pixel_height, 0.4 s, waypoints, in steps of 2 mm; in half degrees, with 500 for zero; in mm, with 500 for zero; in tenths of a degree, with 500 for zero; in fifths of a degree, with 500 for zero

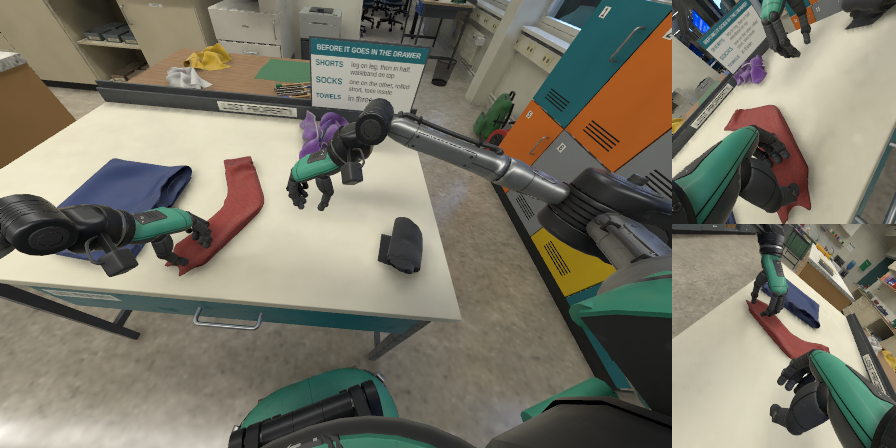R -34 366 340, 1 100 -1, -98 1 19, 28, tips 15 25 124, 21 68 126, 4 68 126, -13 69 122, -27 70 109. L -275 422 245, 1 100 0, -50 0 -87, 36, tips 15 -21 124, 21 -72 125, 4 -73 125, -13 -73 121, -28 -74 109. Base. Head -17 41. Camera 1226, 5 79 62, 100 -6 0

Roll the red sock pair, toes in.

R310203430500500500499t500501501i500500500r500500500l500500500 L194251400501501500499t500500499i500501501m500500500r500500500l500500500 B500500500
